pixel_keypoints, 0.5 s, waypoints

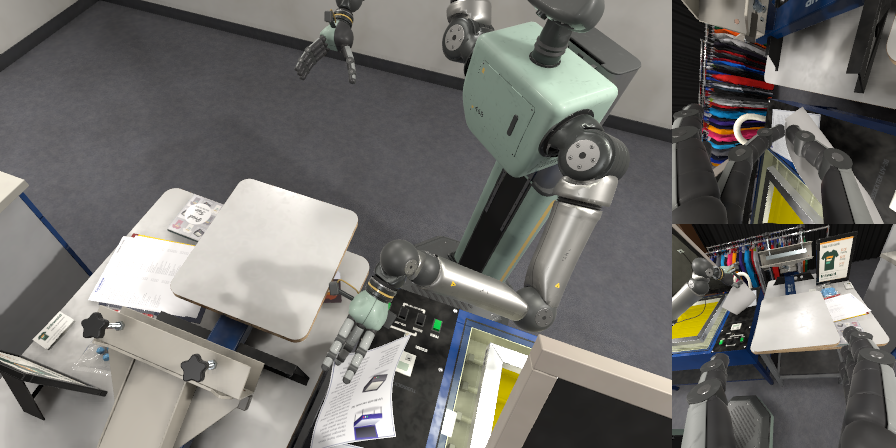R -26 -406 1205, -27 95 -13, -94 -23 26, 126, tips 0 -75 145, 23 74 147, 0 74 147, -23 74 147. L 11 270 913, -49 86 11, 12 -5 99, 0, tips 0 11 146, 23 -91 138, 0 -5 149, -23 -91 138. Camera 1926, 2 -58 -81

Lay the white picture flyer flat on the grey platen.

R501216500515281500465270500 L538569471507642472506647471t500492497i500500500m500510496r500500500
